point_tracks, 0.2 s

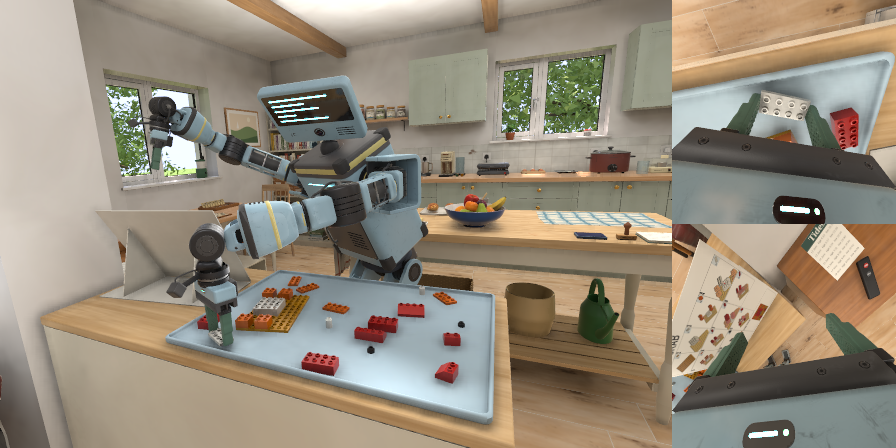R -645 -207 1239, -17 98 8, -50 -16 85, 110. L -255 241 767, 5 98 21, -67 -12 73, 63. Base. Camera 407, -5 -98 -21
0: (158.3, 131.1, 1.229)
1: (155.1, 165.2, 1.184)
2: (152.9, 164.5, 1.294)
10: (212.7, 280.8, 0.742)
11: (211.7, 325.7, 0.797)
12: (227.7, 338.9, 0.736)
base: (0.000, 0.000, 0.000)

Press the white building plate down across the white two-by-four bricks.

0: (158.4, 130.9, 1.229)
1: (155.2, 165.1, 1.184)
2: (153.0, 164.4, 1.294)
10: (218.1, 266.4, 0.753)
11: (216.5, 312.8, 0.802)
12: (233.1, 322.4, 0.753)
